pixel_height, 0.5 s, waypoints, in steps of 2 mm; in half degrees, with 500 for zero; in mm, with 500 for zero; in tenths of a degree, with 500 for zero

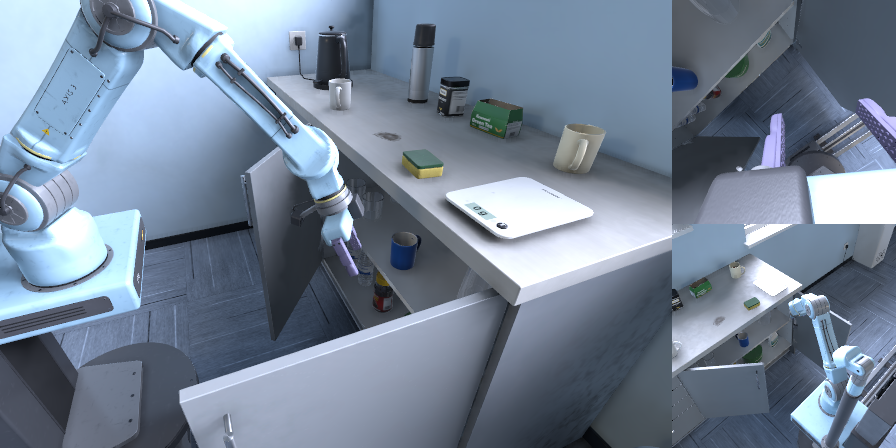R 34 406 556, 40 91 -10, -13 -5 -99, 72. Base. Camera 1223, 0 54 84, 100 1 0

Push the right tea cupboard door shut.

R359287438505510521500
